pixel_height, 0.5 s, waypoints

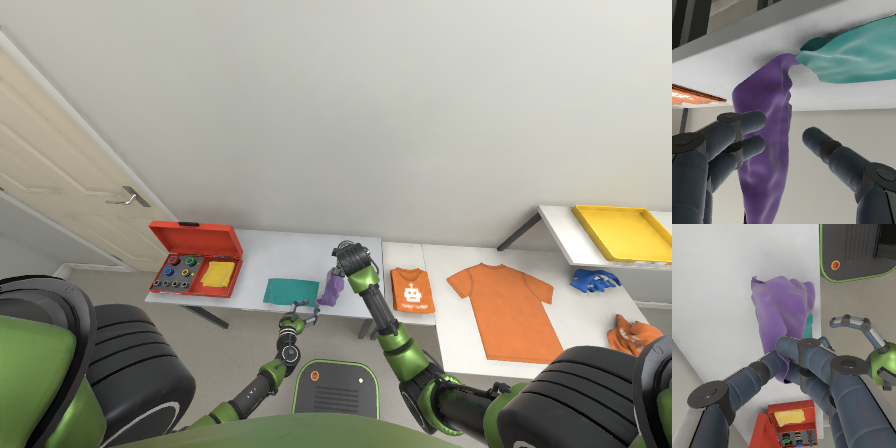R 8 762 351, -22 98 2, -14 -2 -99, 0, tips 0 -6 145, 12 2 147, -12 3 147. L -101 935 268, 50 51 70, -81 -2 59, 30, tips 0 24 145, 12 -23 146, -12 -23 147. Base. Camera 1036, 0 81 59, 100 0 0

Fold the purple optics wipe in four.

R336268277500500499500t500521488i500483491m500481490 L310306097500496498500t500501500i500500500m500499500 B500500500
